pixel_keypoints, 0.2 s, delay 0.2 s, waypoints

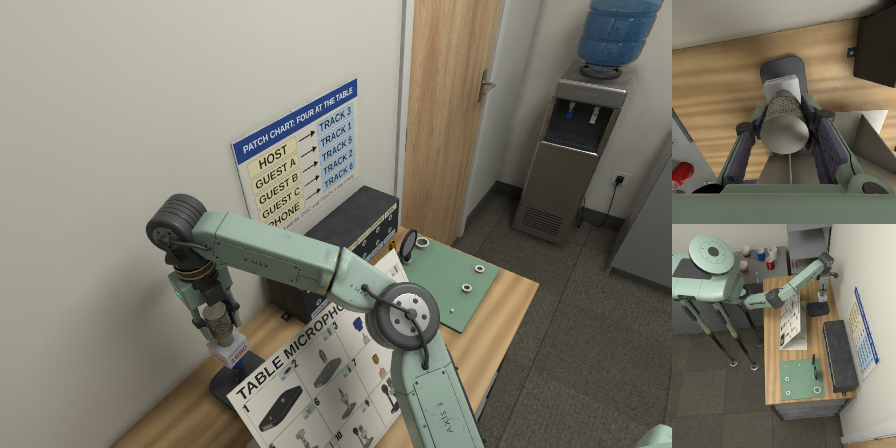R -223 188 737, 6 77 64, 72 -47 50, 41. Base. Camera 828, -6 -77 -64

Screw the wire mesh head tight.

R366582500370644526397646475 B500500500
